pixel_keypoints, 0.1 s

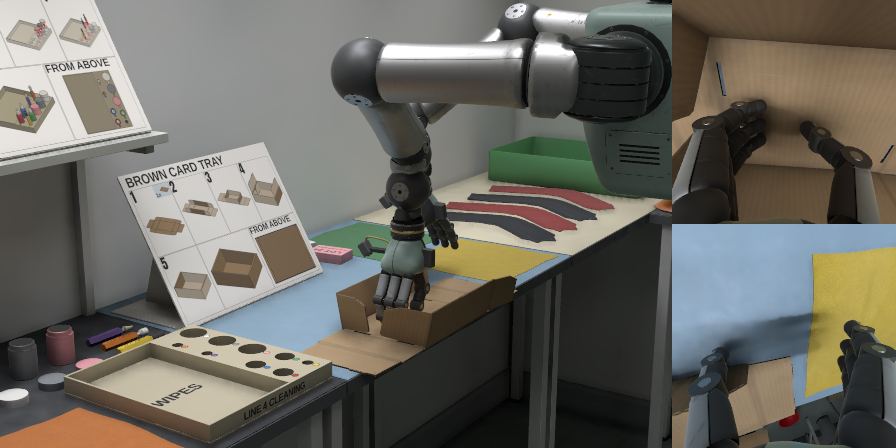R 186 69 2150, 17 87 46, 56 -47 69, 126, tips 0 -75 145, 23 74 146, 0 74 147, -23 74 147. L 125 166 1871, 0 97 22, 59 -18 79, 38, tips 0 28 144, 23 -28 147, 0 -28 146, -23 -28 147. Base. Camera 646, -1 -97 -25

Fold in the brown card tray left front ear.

R587471499t500500500i500500500m500500500r500500500 L570545501577636501559648499t500505503i500500500m500500500r500500500 B500500500
